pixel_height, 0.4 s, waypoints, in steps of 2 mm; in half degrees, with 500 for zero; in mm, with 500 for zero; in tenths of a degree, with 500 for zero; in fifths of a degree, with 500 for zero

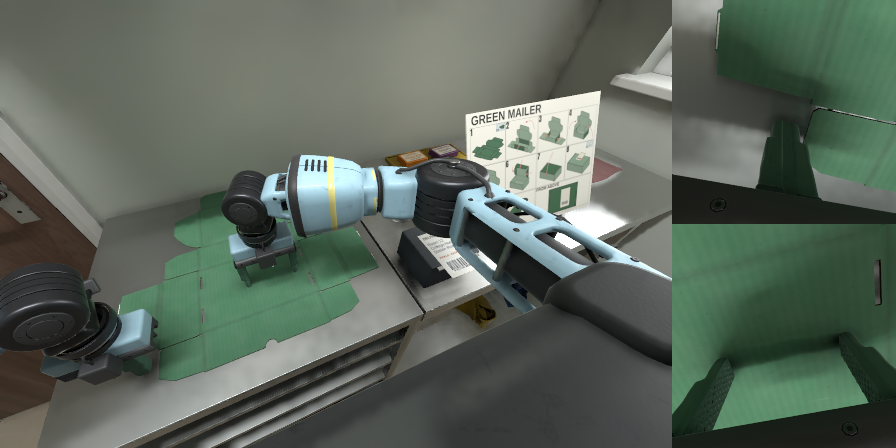R -142 477 327, 0 100 0, 92 0 38, 90. L -324 473 139, -1 100 0, 92 1 38, 0. Base. Head -22 45. Camera 1392, 0 71 71, 100 0 0

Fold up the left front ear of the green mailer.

R272275451500501501500 L154362455500501499501 B500500500
